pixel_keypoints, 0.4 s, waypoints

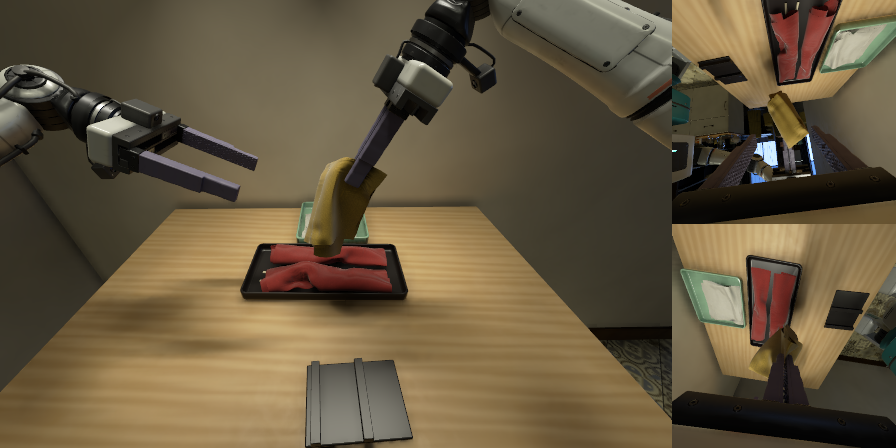R 29 -75 405, -47 72 52, 1 59 -81, 3. L -148 -76 401, 91 33 25, -2 -56 83, 100. Base. Head 0 34. Camera 452, 0 -82 -57

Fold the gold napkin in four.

R567319505517420503518431493 L325428574414423538391478529 B500500500 E500501
